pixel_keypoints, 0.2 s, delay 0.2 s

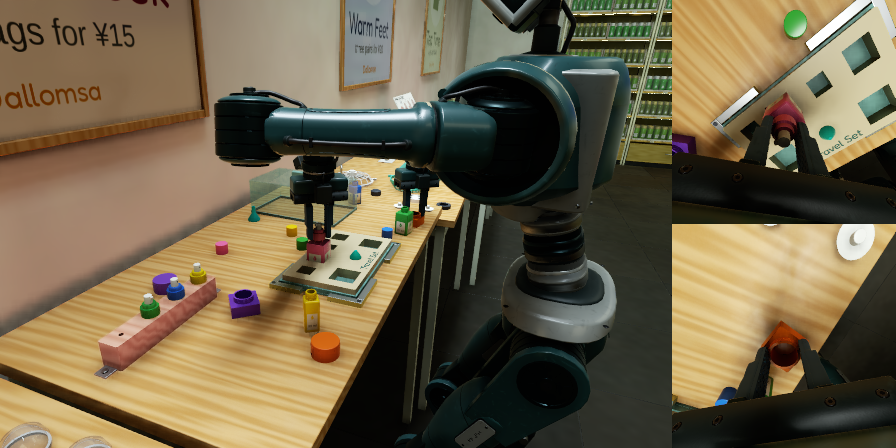R 213 -33 1187, -2 93 36, 96 -8 26, 35. L -36 17 916, -1 93 36, 96 -9 27, 27. Base. Camera 1283, 1 -93 -36

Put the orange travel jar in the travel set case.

R580417500568482501584480499 L482430501492513492472512511
